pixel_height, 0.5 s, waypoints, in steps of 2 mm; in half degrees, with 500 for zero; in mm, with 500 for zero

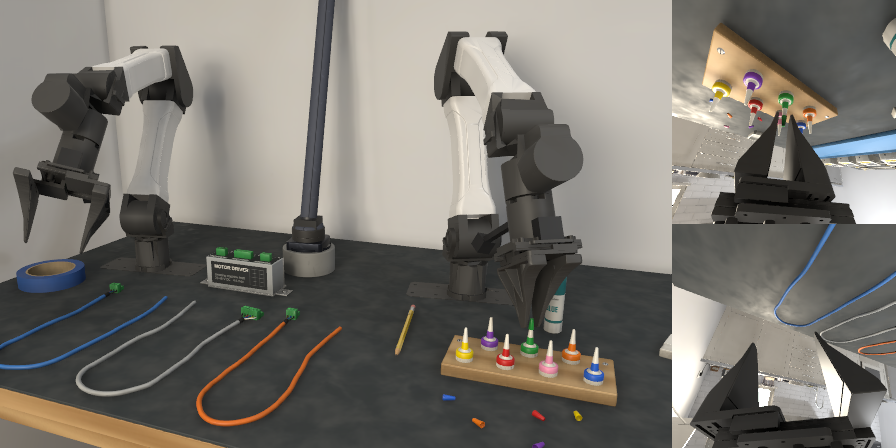R -423 244 847, -12 80 -59, 94 29 20, 75. L 245 306 694, 6 89 -45, 99 -1 11, 15. Camera 1169, 0 25 97, 100 0 0

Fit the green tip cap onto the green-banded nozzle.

R054240462 L528318431502500501500
